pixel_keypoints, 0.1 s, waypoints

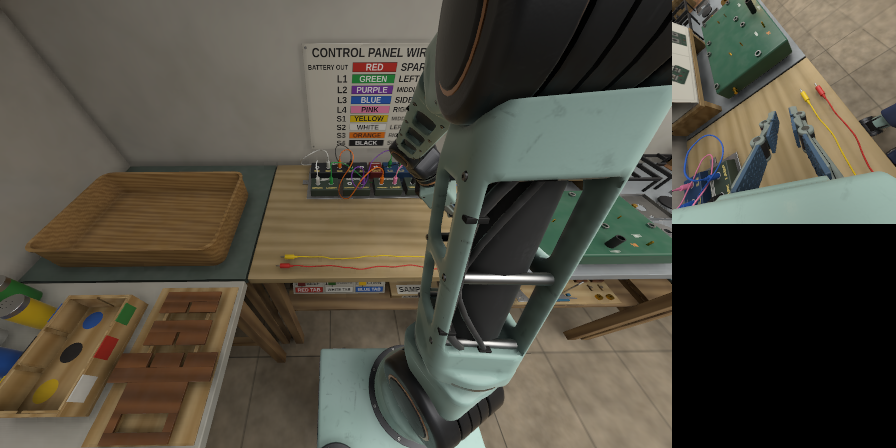R 337 -20 602, 67 48 57, -23 86 -46, 21. Base. Camera 565, 0 -65 -76

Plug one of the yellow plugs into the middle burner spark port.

R601500533623517514629536504 B500500500
